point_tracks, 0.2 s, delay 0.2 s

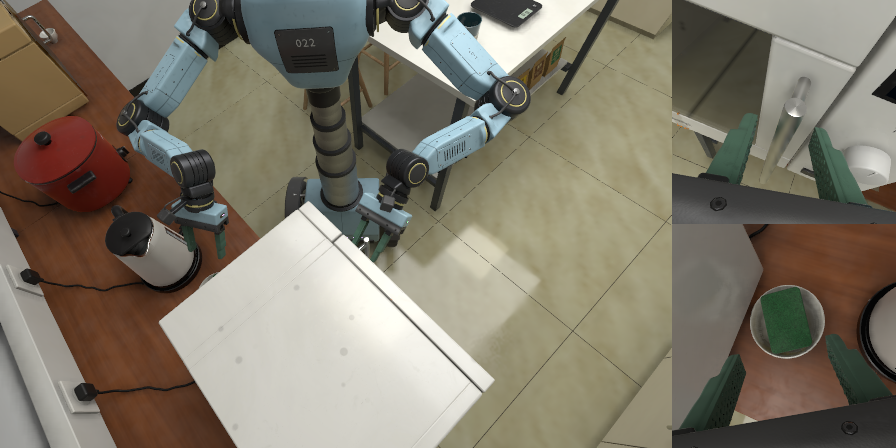R -309 60 876, -5 85 53, -95 -20 22, 70. L 65 61 843, -42 87 25, -80 -49 34, 46. Camera 969, -11 -45 -89
0: (198.2, 204.4, 0.812)
1: (222.1, 252.4, 0.866)
2: (189.1, 244.3, 0.886)
10: (387.5, 203.2, 0.812)
11: (351.8, 242.2, 0.854)
12: (375.5, 256.9, 0.831)

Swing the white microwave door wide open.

0: (198.1, 204.5, 0.811)
1: (222.0, 252.5, 0.865)
2: (189.0, 244.4, 0.885)
10: (386.9, 204.3, 0.813)
11: (358.4, 247.6, 0.848)
12: (367.6, 253.3, 0.839)
